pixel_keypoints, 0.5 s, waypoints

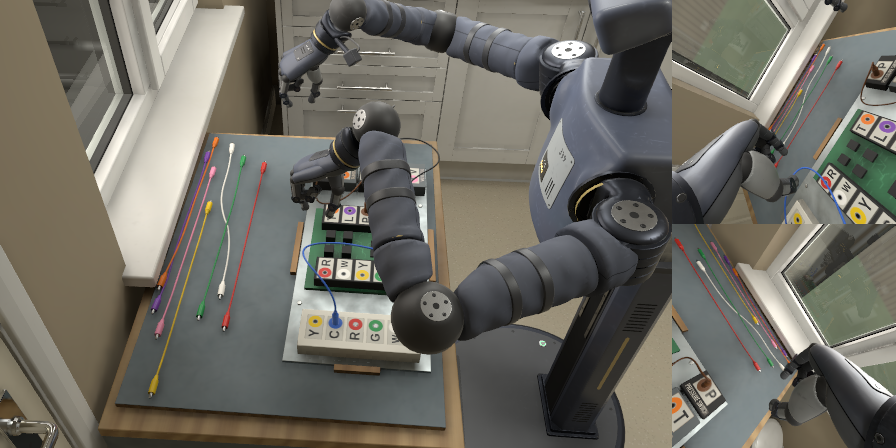R -78 -266 1359, -2 57 82, -96 21 -17, 20, tips 15 21 125, 15 70 126, 6 44 74, -10 40 66, -21 39 60. L -35 -30 1127, -4 81 59, 91 28 -31, 20, tips 15 -22 124, 15 -69 125, 6 -43 74, -10 -40 66, -21 -39 59. Base. Camera 977, 1 -70 -71

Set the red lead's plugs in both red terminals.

R435276502445333506432333510t500508499i501490499m500500500r500500500l500500500 L422436484432531478416527472t501493500i501507499m500500500r500500500l500500500 B500500500
